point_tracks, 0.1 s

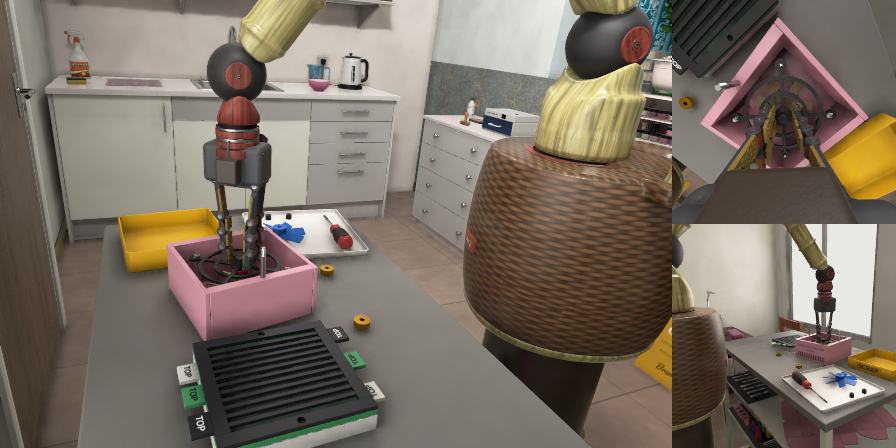R -157 45 771, -6 93 37, -98 -13 16, 27. Camera 434, 7 -92 -37
0: (237.4, 179.7, 0.726)
1: (252.0, 252.8, 0.767)
2: (224.7, 248.8, 0.774)

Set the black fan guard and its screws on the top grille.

0: (238.5, 178.9, 0.727)
1: (247.9, 251.4, 0.769)
2: (229.9, 248.7, 0.774)
